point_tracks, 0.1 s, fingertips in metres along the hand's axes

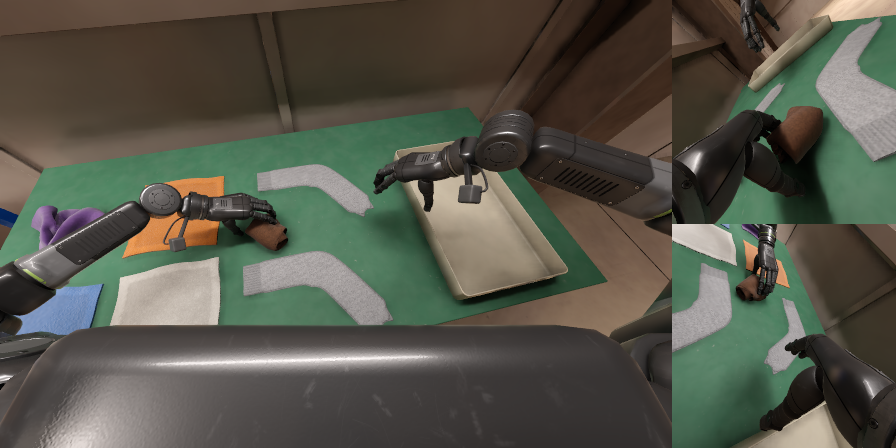R 155 -62 530, -1 48 88, -90 -39 21, 96, tips 15 -15 121, 21 107 124, 4 109 124, -13 109 120, -28 107 100. L -225 7 630, 22 40 89, -93 36 7, 88, tips 15 5 125, 21 -99 126, 4 -98 126, -13 -99 122, -28 -97 106. Base. Head 0 60. Camera 1406, 0 -48 -88
0: (417.4, 159.9, 0.425)
1: (424.6, 206.0, 0.518)
2: (377.6, 188.1, 0.542)
3 thumb: (0.015, -0.015, 0.121)
4 index: (0.021, 0.107, 0.124)
5 middle: (0.004, 0.109, 0.124)
6 ring: (-0.013, 0.109, 0.120)
7 little: (-0.028, 0.107, 0.100)
10: (227.4, 205.1, 0.524)
11: (237.9, 232.3, 0.634)
12: (272.6, 218.4, 0.626)
13 thumb: (0.015, 0.005, 0.125)
14 index: (0.021, -0.099, 0.126)
15 middle: (0.004, -0.098, 0.126)
16 ring: (-0.013, -0.099, 0.122)
17 little: (-0.028, -0.097, 0.106)
base: (0.000, 0.000, 0.000)
head: (0.000, 1.051)

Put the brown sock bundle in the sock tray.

0: (417.4, 159.8, 0.425)
1: (424.7, 206.0, 0.518)
2: (377.6, 188.1, 0.542)
3 thumb: (0.016, -0.016, 0.121)
4 index: (0.021, 0.109, 0.123)
5 middle: (0.004, 0.109, 0.123)
6 ring: (-0.012, 0.109, 0.120)
7 little: (-0.028, 0.108, 0.101)
10: (226.2, 205.3, 0.523)
11: (234.6, 233.3, 0.632)
12: (272.4, 218.6, 0.626)
13 thumb: (0.015, 0.010, 0.124)
14 index: (0.021, -0.103, 0.125)
15 middle: (0.004, -0.103, 0.125)
16 ring: (-0.013, -0.104, 0.122)
17 little: (-0.028, -0.102, 0.103)
